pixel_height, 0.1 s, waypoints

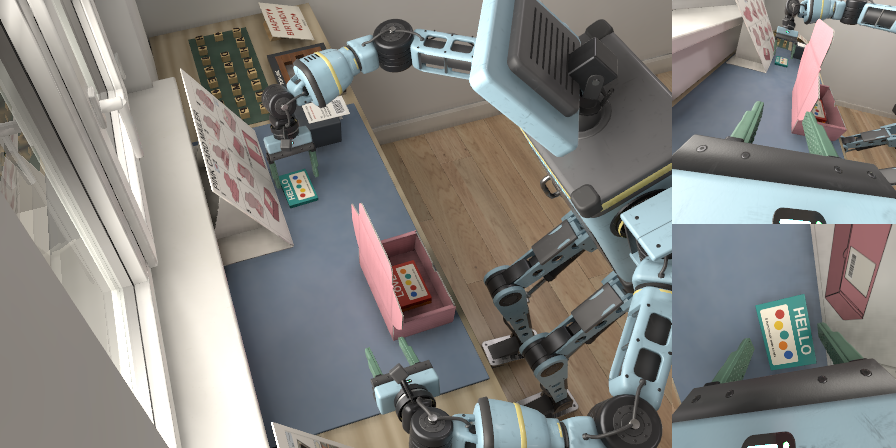R -153 1273 1156, 13 94 -31, -94 2 -34, 90. L 47 1147 599, -30 29 91, 95 -1 31, 56. Base. Camera 1326, -3 79 62, 100 4 0

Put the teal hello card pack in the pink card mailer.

R297184022500499500495 L386349179500499500500 B500500500
